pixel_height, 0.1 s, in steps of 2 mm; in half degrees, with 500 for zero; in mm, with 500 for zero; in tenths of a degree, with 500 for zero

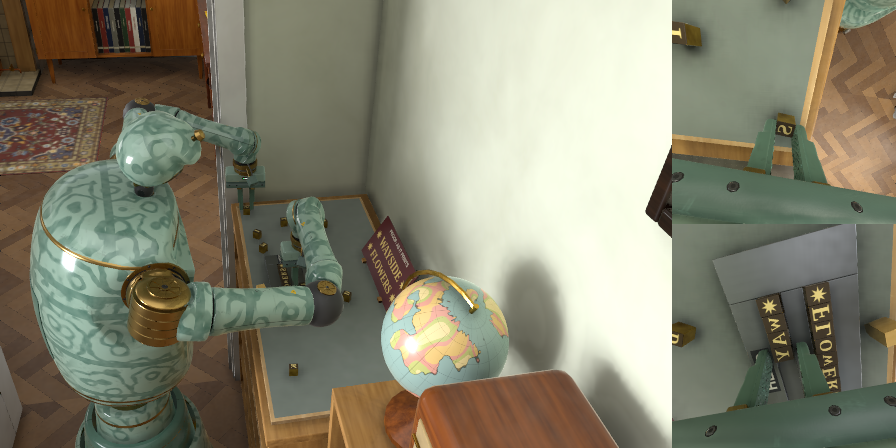R -25 1057 1232, -1 100 0, -98 -1 -21, 29. L -207 1060 1578, 0 100 0, -99 0 -12, 19. Base. Camera 1941, 3 58 82, 100 -5 0

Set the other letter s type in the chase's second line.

R302281443500500500505 L245204441500500500489 B500500500
